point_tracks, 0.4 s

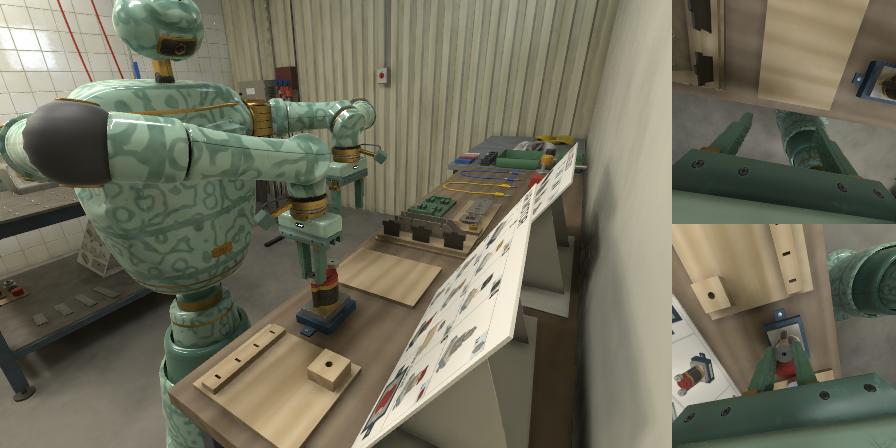R -42 93 622, 5 92 38, -79 -20 58, 24. L 32 -39 841, 5 92 38, -60 33 -73, 84. Base. Camera 433, -5 -92 -38
0: (307.6, 212.3, 0.577)
1: (321.6, 276.3, 0.610)
2: (303.9, 269.7, 0.635)
10: (345.8, 159.6, 0.795)
11: (335.4, 213.8, 0.803)
12: (359.2, 201.3, 0.879)
base: (0.000, 0.000, 0.000)

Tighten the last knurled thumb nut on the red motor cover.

0: (307.5, 212.6, 0.577)
1: (311.3, 278.0, 0.607)
2: (313.5, 268.4, 0.639)
10: (345.7, 159.6, 0.796)
11: (335.3, 213.8, 0.803)
12: (359.1, 201.3, 0.879)
